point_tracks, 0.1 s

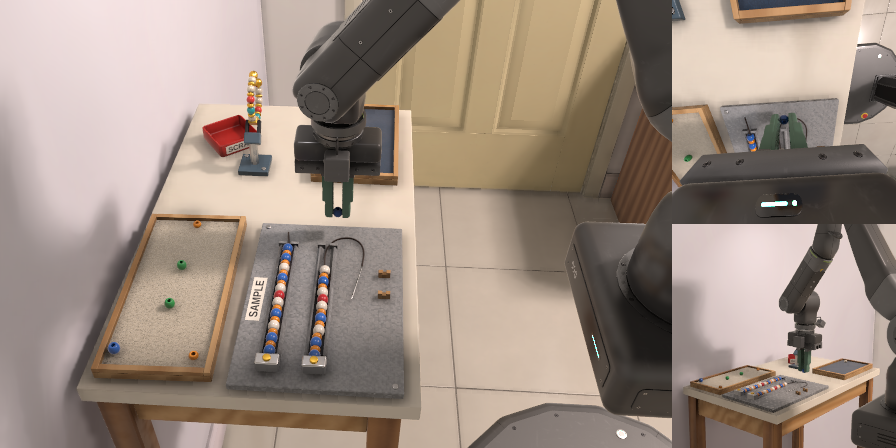R 3 -24 927, 0 76 66, 100 4 -4, 12. Base. Camera 637, 0 -75 -66
0: (337.3, 133.8, 0.848)
1: (325.3, 205.5, 0.927)
2: (348.4, 206.4, 0.926)
base: (0.000, 0.000, 0.000)

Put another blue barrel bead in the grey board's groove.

0: (346.3, 140.3, 0.854)
1: (335.2, 211.1, 0.933)
2: (355.7, 211.8, 0.932)
